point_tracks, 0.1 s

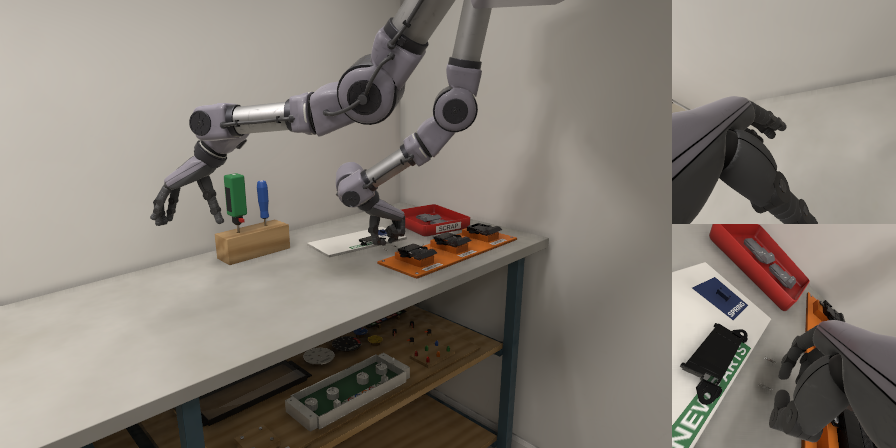R 142 57 1458, 10 97 21, 88 -19 44, 5, tips 16 31 109, 22 59 110, 5 44 75, -11 40 66, -27 38 59. L -299 -13 1123, 3 96 29, 98 2 -19, 96, tips 15 12 123, 26 -105 124, 5 -106 125, -16 -106 122, -40 -102 103. Base. Camera 1298, -3 -96 -29
0: (383.8, 200.4, 1.433)
1: (383.8, 245.0, 1.452)
2: (391.4, 243.1, 1.463)
3: (0.016, 0.031, 0.109)
4: (0.022, 0.059, 0.110)
5: (0.005, 0.044, 0.075)
6: (-0.011, 0.040, 0.066)
7: (-0.027, 0.038, 0.059)
10: (184.9, 159.6, 1.088)
11: (217.7, 217.4, 1.112)
12: (165.8, 216.2, 1.134)
13: (0.015, 0.012, 0.123)
14: (0.026, -0.105, 0.124)
15: (0.005, -0.106, 0.125)
16: (-0.016, -0.106, 0.122)
17: (-0.040, -0.102, 0.103)
base: (0.000, 0.000, 0.000)

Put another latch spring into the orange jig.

0: (383.9, 200.4, 1.433)
1: (384.6, 244.8, 1.454)
2: (390.8, 243.3, 1.462)
3: (0.016, 0.034, 0.109)
4: (0.022, 0.058, 0.110)
5: (0.005, 0.043, 0.075)
6: (-0.011, 0.041, 0.066)
7: (-0.027, 0.038, 0.060)
10: (184.8, 159.6, 1.088)
11: (217.6, 217.4, 1.112)
12: (165.7, 216.2, 1.134)
